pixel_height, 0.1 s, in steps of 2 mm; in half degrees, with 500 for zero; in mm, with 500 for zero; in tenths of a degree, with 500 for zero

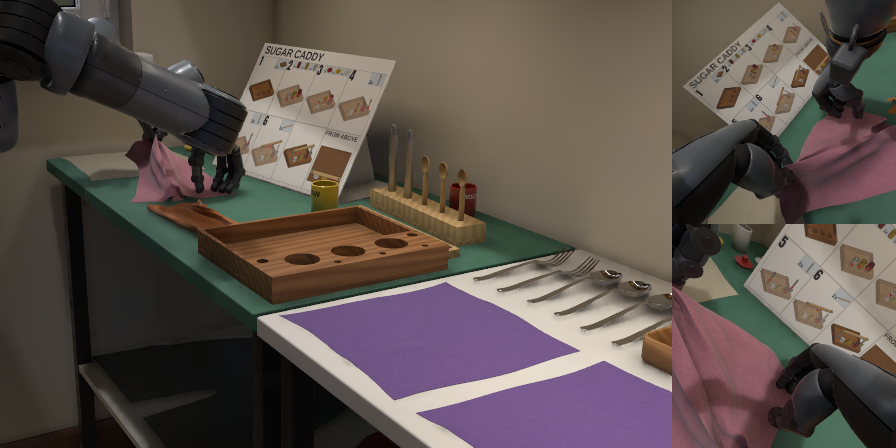R -242 445 1740, -11 99 -12, 69 17 70, 27, tips 17 24 124, 25 66 124, 6 69 124, -15 70 121. L -372 368 1852, 0 100 0, -93 0 -38, 0, tips 18 -43 122, 25 -58 123, 6 -51 125, -13 -51 121. Base. Camera 1264, 0 29 96, 100 -2 0

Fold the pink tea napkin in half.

R215185408500500500504t500500500i501506501m500502501r500500500 L153134448500500500501t504467481i499515493m500513494r500500500 B500500500
